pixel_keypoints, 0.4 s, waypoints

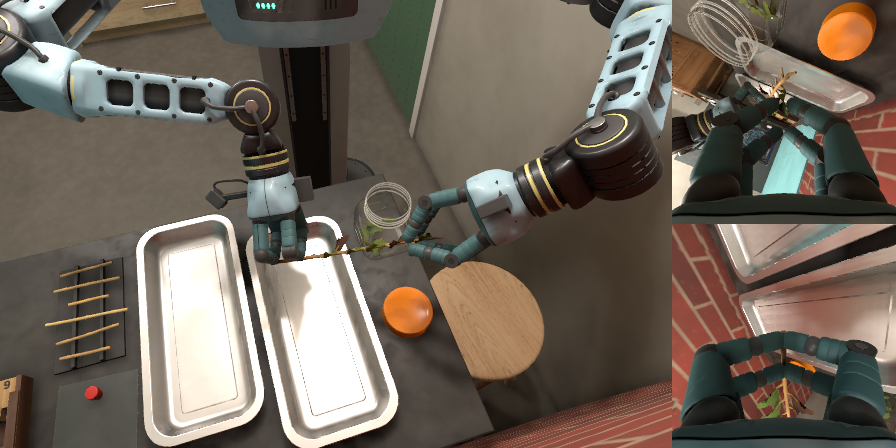R -66 61 590, 17 95 28, 7 -29 95, 0, tips 19 -6 108, 19 6 108, -19 6 108, -19 -6 108. L 108 19 529, -74 39 55, 38 91 -13, 6, tips 18 10 132, 19 -13 132, -19 -9 131, -19 9 131. Base. Camera 635, 0 -52 -86

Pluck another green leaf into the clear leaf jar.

R435439499451567500454558500t500513489i500481476m500481480r500519479 L675458499587529500580507498t500495498i500507498m500505498r500495498
